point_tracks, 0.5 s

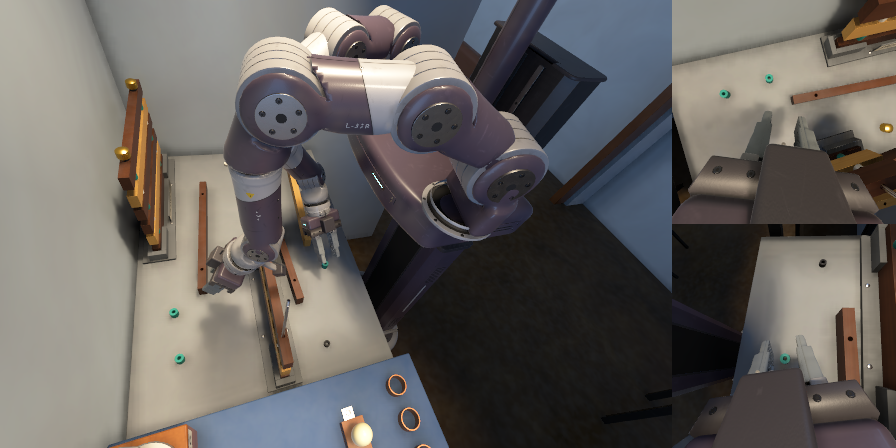R -21 86 858, 20 93 29, -82 32 -47, 35. L -268 124 683, -63 43 64, 12 -76 64, 34. Base. Camera 1522, 19 -62 -76
0: (318.2, 213.2, 0.823)
1: (335.6, 250.5, 0.871)
2: (319.2, 257.8, 0.845)
10: (236.9, 259.6, 0.606)
11: (218.0, 268.5, 0.700)
12: (208.8, 290.1, 0.666)
base: (0.000, 0.000, 0.000)

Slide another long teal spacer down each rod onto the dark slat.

0: (319.0, 215.1, 0.842)
1: (336.5, 251.8, 0.887)
2: (320.4, 258.9, 0.862)
10: (199.4, 280.0, 0.637)
11: (174.4, 287.4, 0.714)
12: (167.7, 309.9, 0.680)
